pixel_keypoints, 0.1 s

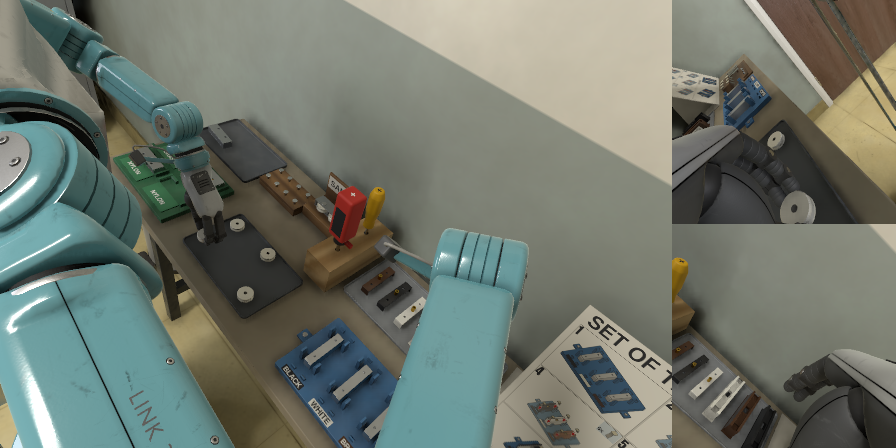R 151 124 542, -17 68 71, 73 -39 56, 96, tips 15 -12 123, 21 106 124, 4 106 125. L -265 17 840, -17 68 71, -66 -61 43, 26, tips 15 -25 124, 24 -66 125, 6 -65 125. Base. Camera 706, 17 -69 -71

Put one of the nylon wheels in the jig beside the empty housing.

R652555500 L347413531349473524357486532t501491498i500505499m500504499 B500500500
